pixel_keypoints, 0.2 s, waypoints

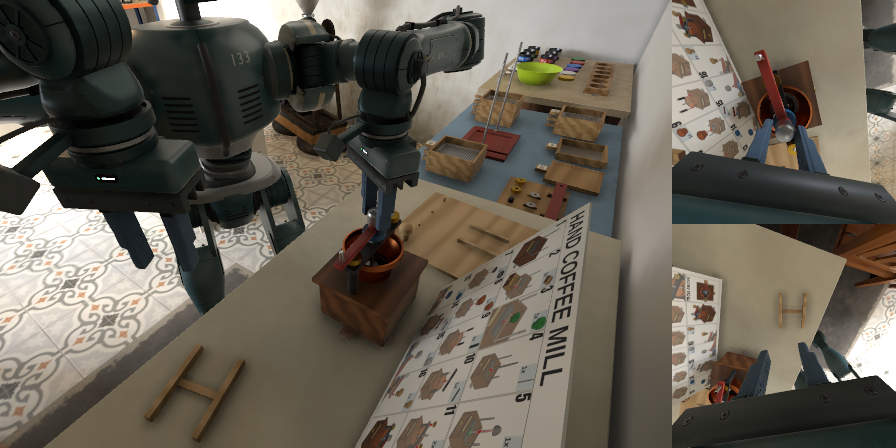R -177 33 350, 1 79 62, -100 -5 8, 40. L 60 -16 503, 1 78 62, -41 -56 72, 32. Base. Camera 512, -2 -79 -62

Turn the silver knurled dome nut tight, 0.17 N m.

R283387500 L545370500532472496547496505 B500500500
